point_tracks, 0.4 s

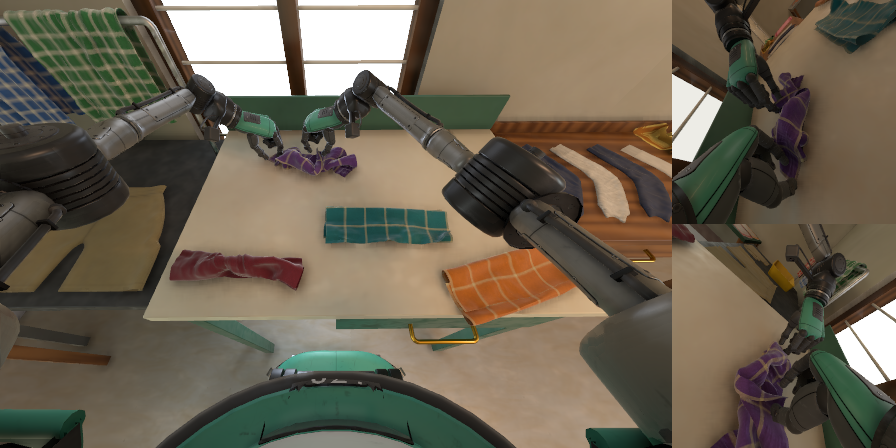R -54 -208 636, -12 43 89, -97 -23 -2, 14, tips 15 27 124, 15 67 125, 7 43 74, -10 40 66, -21 39 59. L -190 -205 664, 4 45 89, -97 22 -6, 10, tips 15 -29 124, 16 -64 125, 6 -44 74, -10 -40 66, -21 -39 60. Base. Head 0 48. Camera 1292, 0 -58 -82
0: (318.2, 112.8, 0.529)
1: (321.7, 151.0, 0.637)
2: (310.1, 148.2, 0.636)
3: (0.015, 0.027, 0.124)
4: (0.015, 0.067, 0.125)
5: (0.007, 0.043, 0.074)
6: (-0.010, 0.040, 0.066)
7: (-0.021, 0.039, 0.059)
10: (256.7, 118.9, 0.557)
11: (266.0, 154.8, 0.663)
12: (276.1, 152.8, 0.665)
13: (0.015, -0.029, 0.124)
14: (0.016, -0.064, 0.125)
15: (0.006, -0.044, 0.074)
16: (-0.010, -0.040, 0.066)
17: (-0.021, -0.039, 0.060)
base: (0.000, 0.000, 0.000)
head: (0.001, 0.839)

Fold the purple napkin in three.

0: (318.3, 113.2, 0.529)
1: (320.2, 150.7, 0.637)
2: (311.7, 148.6, 0.637)
3: (0.016, 0.034, 0.122)
4: (0.016, 0.060, 0.123)
5: (0.007, 0.043, 0.072)
6: (-0.010, 0.041, 0.064)
7: (-0.021, 0.040, 0.057)
10: (255.5, 112.9, 0.545)
11: (264.8, 150.8, 0.651)
12: (275.7, 148.6, 0.653)
13: (0.015, -0.027, 0.124)
14: (0.015, -0.066, 0.125)
16: (-0.011, -0.040, 0.066)
